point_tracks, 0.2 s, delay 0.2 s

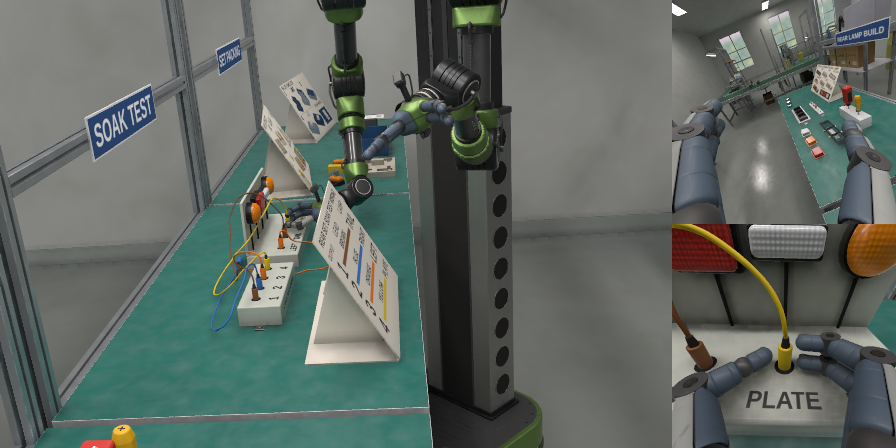R -147 -7 2219, -95 27 15, 2 -42 91, 23, tips 0 -20 129, 12 20 130, -12 20 131. L 119 -150 1267, -22 40 -89, -83 40 39, 126, tips 0 75 145, 12 -74 147, -12 -74 147. Base. Camera 1556, -9 -94 -32
0: (323.5, 209.3, 2.201)
1: (284.2, 223.7, 2.199)
2: (285.4, 217.5, 2.238)
3: (0.000, -0.020, 0.129)
4: (0.012, 0.020, 0.130)
5: (-0.012, 0.020, 0.131)
10: (415.1, 113.9, 1.373)
11: (369.0, 152.4, 1.295)
12: (444.7, 113.5, 1.238)
13: (0.000, 0.075, 0.145)
14: (0.012, -0.074, 0.147)
15: (-0.012, -0.074, 0.147)
base: (0.000, 0.000, 0.000)

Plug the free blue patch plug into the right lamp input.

0: (332.6, 205.9, 2.196)
1: (292.7, 223.8, 2.174)
2: (294.7, 211.4, 2.254)
3: (0.000, -0.044, 0.145)
4: (0.012, 0.043, 0.146)
5: (-0.012, 0.042, 0.146)
10: (414.7, 114.0, 1.373)
11: (368.6, 152.5, 1.295)
12: (444.3, 113.7, 1.238)
